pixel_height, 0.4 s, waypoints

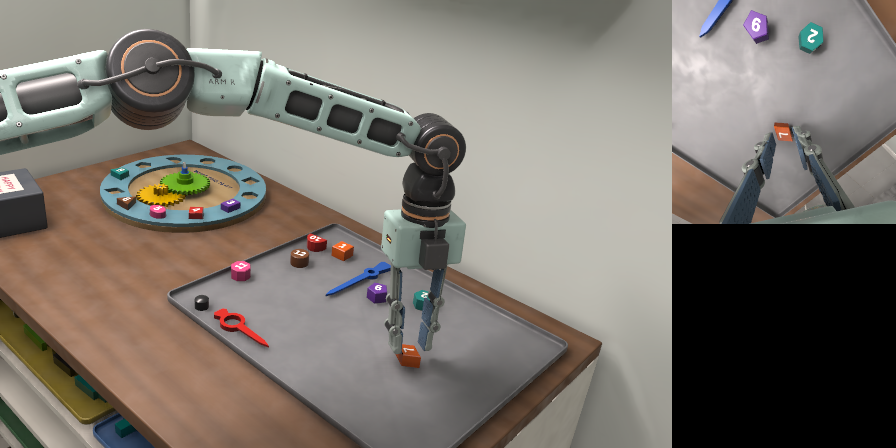R 153 588 801, 2 100 -9, 97 0 26, 32. Base. Camera 639, 4 46 89, 100 -8 0

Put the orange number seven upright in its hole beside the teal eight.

R409343036500501500500 B500500500
